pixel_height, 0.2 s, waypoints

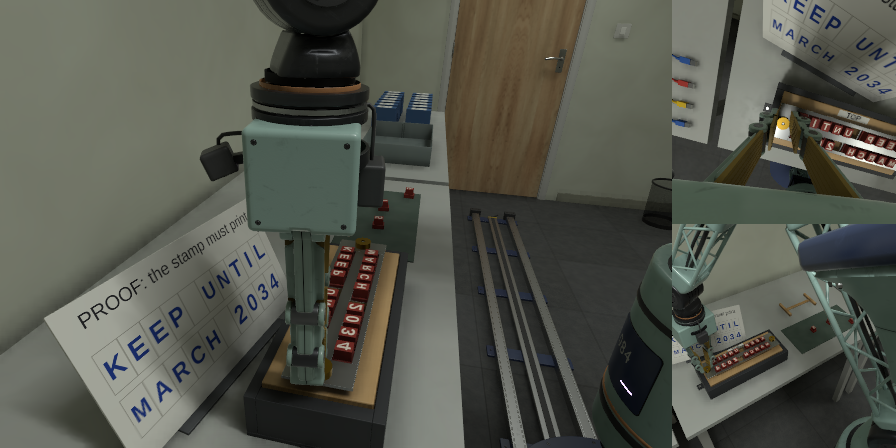R -19 305 332, 0 100 0, 6 0 100, 23. Base. Camera 413, 1 43 90, 100 -3 0

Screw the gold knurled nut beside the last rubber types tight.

R309350107500501499510 B500500500
